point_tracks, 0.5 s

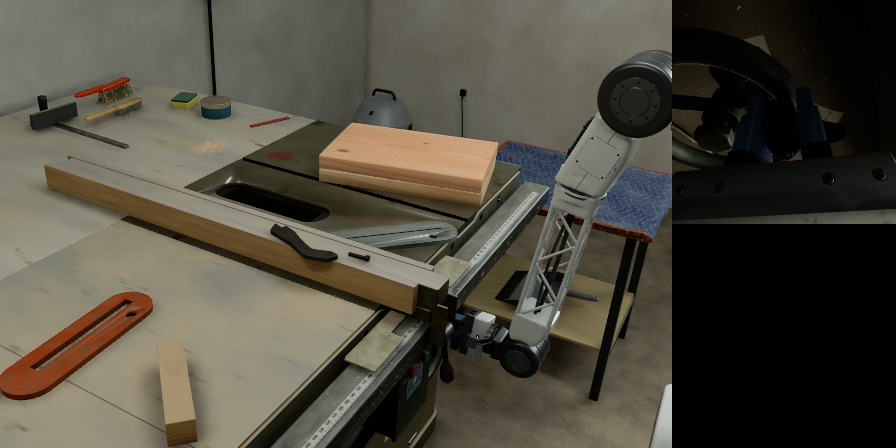R 257 232 1672, -85 -26 46, 15 -96 -25, 23. Camera 1672, 2 -89 -46
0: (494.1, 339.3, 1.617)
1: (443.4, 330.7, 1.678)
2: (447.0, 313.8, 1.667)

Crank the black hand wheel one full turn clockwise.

0: (495.1, 337.7, 1.622)
1: (444.7, 328.2, 1.681)
2: (448.0, 313.1, 1.673)
